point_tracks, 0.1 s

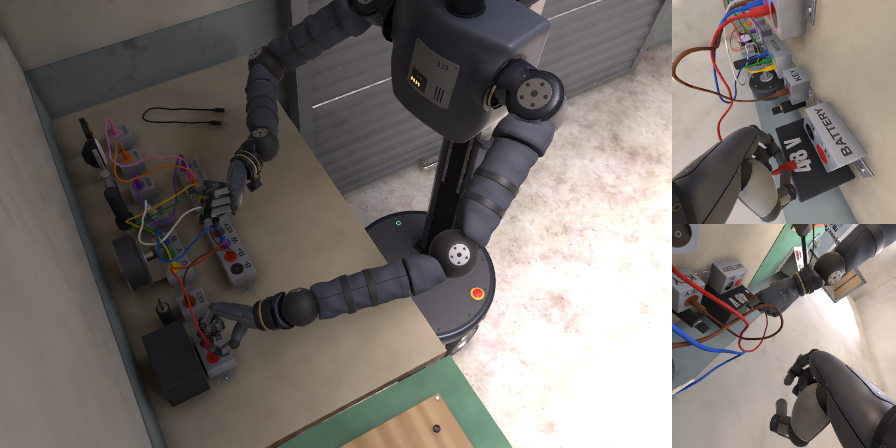R -291 -30 1187, -90 27 -34, 43 75 -51, 11, tips 18 29 106, 17 65 108, 7 43 74, -10 40 66, -22 39 60. L -264 247 1187, -66 75 -3, 69 59 -41, 1, tips 19 -35 106, 18 -56 108, 7 -46 62, -10 -44 55, -22 -42 51. Base. Camera 1214, 0 -57 -82
0: (246.2, 192.3, 1.228)
1: (186.6, 202.1, 1.194)
2: (191.2, 213.4, 1.179)
3: (0.018, 0.029, 0.106)
4: (0.017, 0.065, 0.108)
5: (0.007, 0.043, 0.074)
6: (-0.010, 0.040, 0.066)
7: (-0.022, 0.039, 0.060)
10: (242.6, 301.4, 1.191)
11: (205.8, 350.6, 1.183)
12: (199.3, 343.3, 1.192)
13: (0.019, -0.035, 0.106)
14: (0.018, -0.056, 0.108)
15: (0.007, -0.046, 0.062)
16: (-0.010, -0.044, 0.055)
17: (-0.022, -0.042, 0.051)
base: (0.000, 0.000, 0.000)

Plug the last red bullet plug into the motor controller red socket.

0: (246.2, 192.3, 1.228)
1: (186.6, 202.2, 1.194)
2: (191.2, 213.4, 1.179)
3: (0.017, 0.029, 0.106)
5: (0.007, 0.043, 0.075)
6: (-0.010, 0.041, 0.066)
7: (-0.021, 0.039, 0.060)
10: (242.6, 303.8, 1.200)
11: (206.9, 352.8, 1.195)
12: (200.7, 345.9, 1.203)
13: (0.019, -0.043, 0.102)
14: (0.020, -0.049, 0.104)
15: (0.007, -0.045, 0.062)
16: (-0.010, -0.044, 0.056)
